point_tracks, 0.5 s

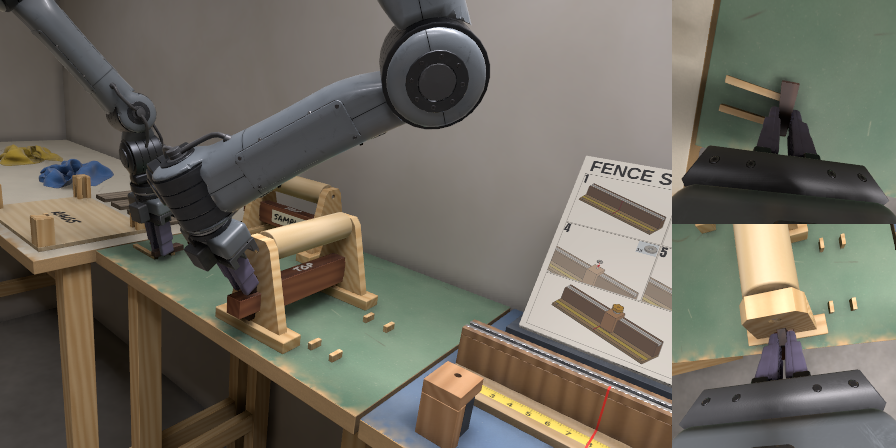R -141 88 773, 25 71 66, 78 26 -57, 11. L -370 48 1073, 2 88 47, 84 23 -48, 16. Base. Camera 418, 10 -95 -29
0: (210.3, 225.3, 0.694)
1: (236.3, 277.2, 0.782)
2: (249.8, 283.6, 0.764)
10: (150.3, 194.1, 1.017)
11: (167.0, 247.7, 1.064)
12: (155.4, 243.3, 1.081)
base: (0.000, 0.000, 0.000)

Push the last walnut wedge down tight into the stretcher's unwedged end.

0: (209.8, 225.9, 0.694)
1: (231.5, 275.9, 0.788)
2: (253.4, 286.3, 0.759)
10: (149.9, 193.4, 1.016)
11: (164.0, 246.0, 1.067)
12: (157.7, 243.6, 1.076)
